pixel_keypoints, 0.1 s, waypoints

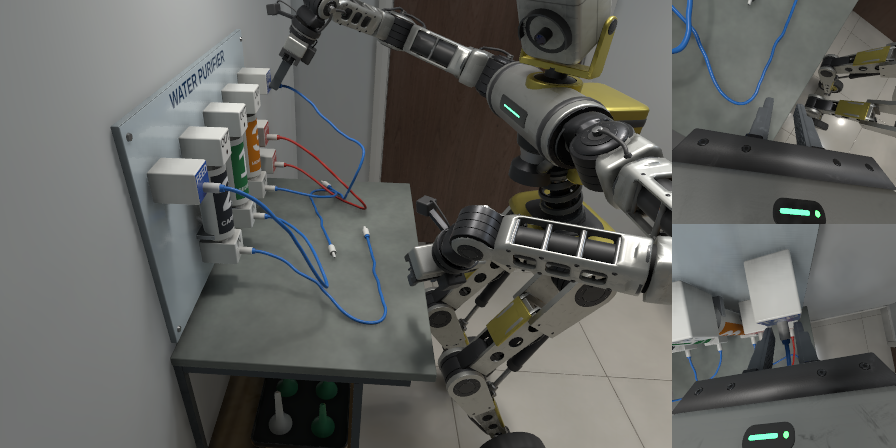R -142 -340 1078, -53 69 50, 7 -55 83, 28. L 155 94 800, -17 39 90, 96 -15 25, 30. Base. Camera 616, 1 -83 -55

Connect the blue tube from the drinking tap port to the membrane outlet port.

R465220500438291500442282500 L613544501 B500500500
